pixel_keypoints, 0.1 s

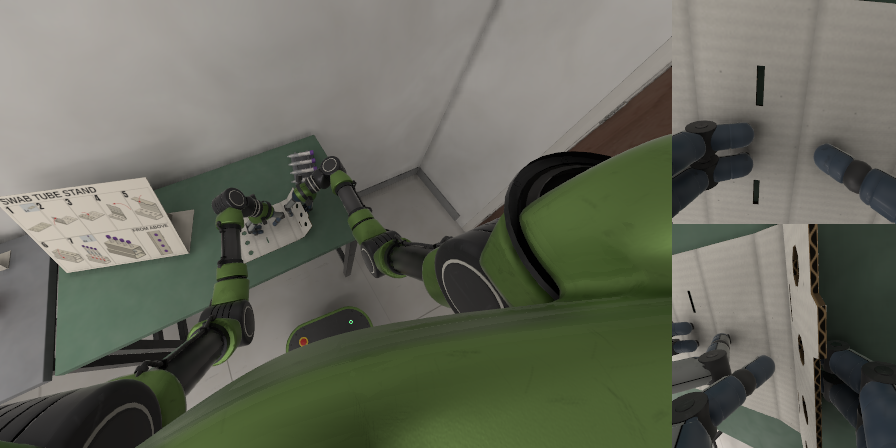R -158 -42 912, -42 58 70, 80 -13 59, 17, tips 0 -16 145, 12 19 148, -12 19 148. L -264 15 918, -4 46 89, 90 -37 23, 39, tips 0 29 129, 12 -28 130, -12 -28 130. Base. Camera 832, 0 -45 -89

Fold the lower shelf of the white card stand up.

R467449488453481489458481481t500500500i500494499m500494498 L426483513442501513423511508t500515506i500500501m500500501
